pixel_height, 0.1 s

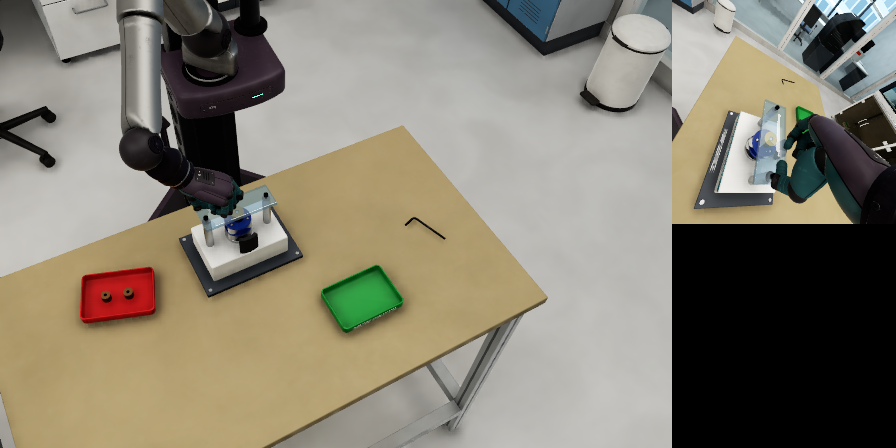R -184 1079 830, 0 100 0, 99 0 15, 9, tips 18 30 106, 18 64 108, 7 43 74, -10 40 66, -21 39 59. Base. Camera 1255, 4 80 60, 100 -5 0

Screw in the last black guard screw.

R206215166501436501501t500500500i501500500m500500500l501500499 B500500500
